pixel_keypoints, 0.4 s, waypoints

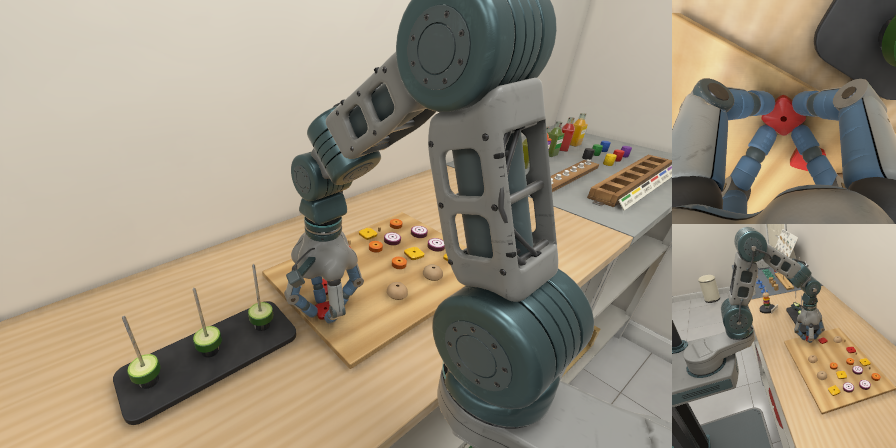R -20 149 694, 0 86 52, -36 -48 80, 31, tips 0 -25 155, 24 0 155, 0 24 155, -25 0 155. Base. Camera 516, -1 -86 -52

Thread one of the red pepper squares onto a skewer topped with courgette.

R487526484491618494485599478t500506498i489500495m500489496r511500495 B500500500
